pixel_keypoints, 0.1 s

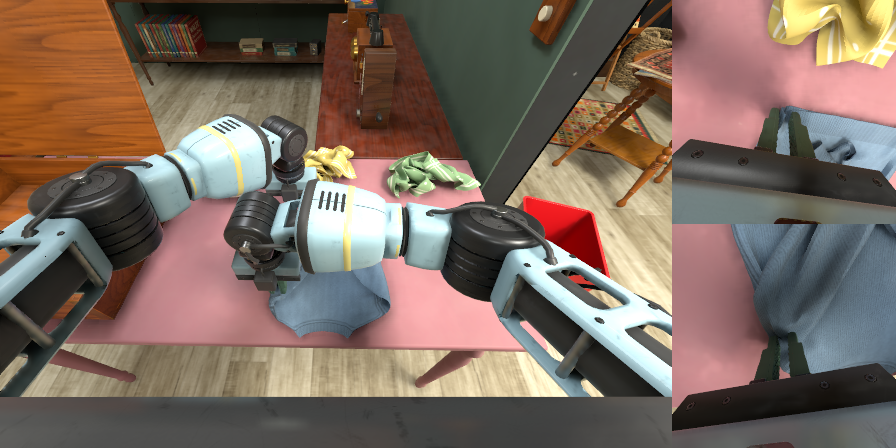R -119 128 559, -1 62 79, 100 2 0, 12. L -99 -35 689, 1 62 79, 100 0 -1, 15. Base. Head 0 52. Camera 536, 0 -62 -79

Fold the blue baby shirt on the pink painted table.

R432546504436592503449592503 L454424502466478502455478502 B500500500
